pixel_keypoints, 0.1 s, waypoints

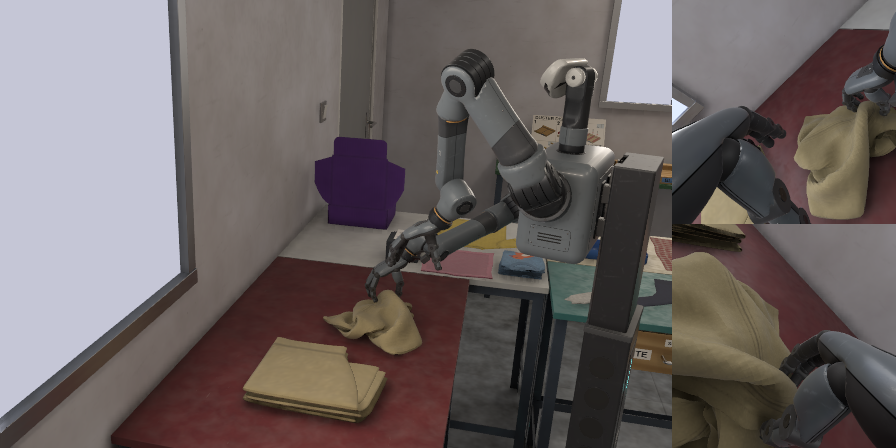R 150 223 2077, -3 95 31, -100 -1 -8, 49, tips 17 12 124, 26 77 125, 6 79 125, -15 78 121. L 214 102 1801, -2 95 31, 92 14 -36, 96, tips 17 13 122, 29 -106 123, 6 -107 125, -18 -107 121. Base. Camera 911, 3 -95 -32

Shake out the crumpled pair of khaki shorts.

R550552500557607500539607500t499507500i500492500m500492500r500492500 L581492500600561500558550500 B500500500
